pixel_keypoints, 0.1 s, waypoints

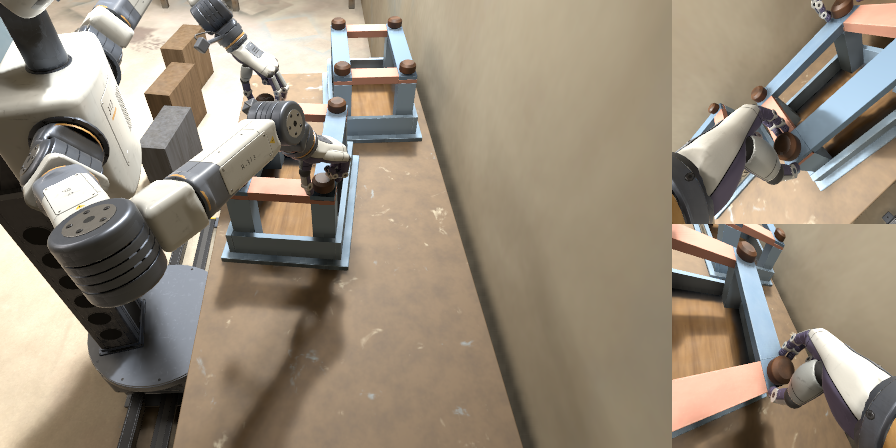R -27 -85 909, 0 69 73, 74 -49 46, 52, tips 15 13 124, 24 80 125, 6 80 125, -10 40 66, -21 39 59. L -178 -309 1119, 1 68 73, -97 -18 18, 52, tips 15 -13 124, 23 -80 125, 6 -81 125, -10 -40 66, -22 -39 59. Camera 821, -1 -68 -73

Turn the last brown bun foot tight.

R485363501478451497494422505t500500500i500500500m500500500r500500499l500500500 L422246501412316492444312509t501500500i500499500m500500500r500500500l500500500
